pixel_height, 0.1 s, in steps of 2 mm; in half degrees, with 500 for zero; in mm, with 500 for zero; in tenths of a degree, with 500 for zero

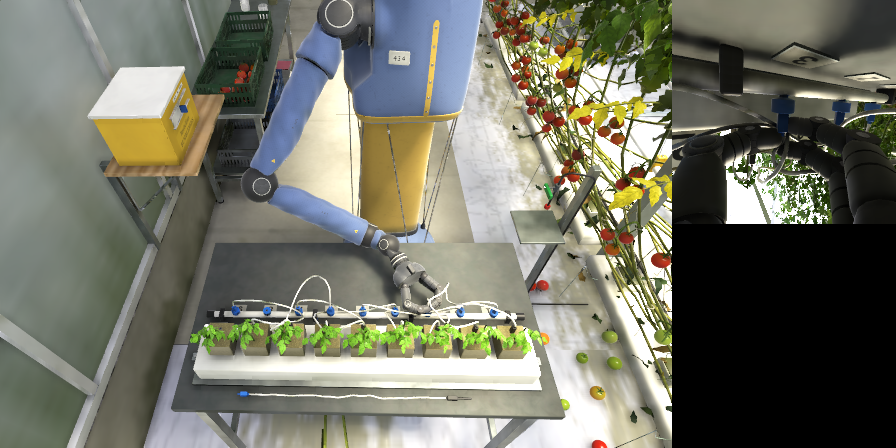R 260 1198 642, 46 14 -88, 88 1 47, 0, tips 0 -13 156, 15 11 159, -15 2 157. Base. Camera 2056, -3 77 64, 100 4 0

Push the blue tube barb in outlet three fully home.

R431309429500500500525t500485503i500516501m500525503 B500500500
